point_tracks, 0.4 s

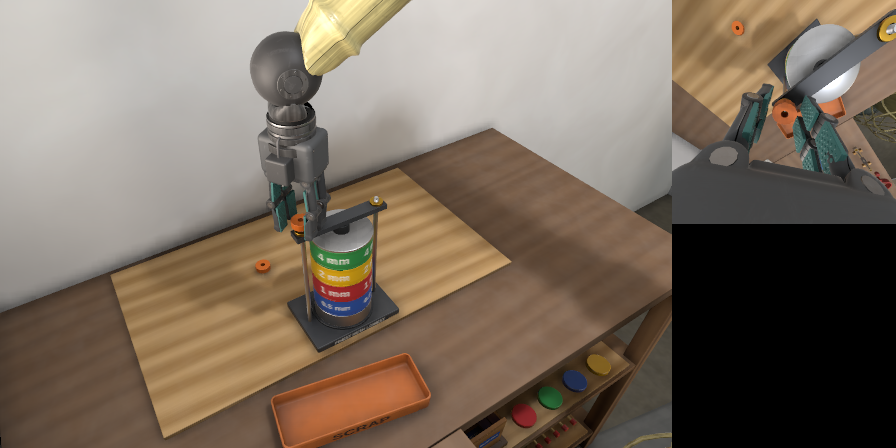R -54 -10 751, 2 75 66, 90 27 -34, 38. Base. Camera 748, -3 -76 -65
0: (293.0, 148.0, 0.672)
1: (282.2, 211.2, 0.761)
2: (316.4, 221.5, 0.741)
base: (0.000, 0.000, 0.000)

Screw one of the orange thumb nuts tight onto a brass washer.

0: (292.8, 147.7, 0.672)
1: (280.7, 221.7, 0.742)
2: (317.5, 211.3, 0.758)
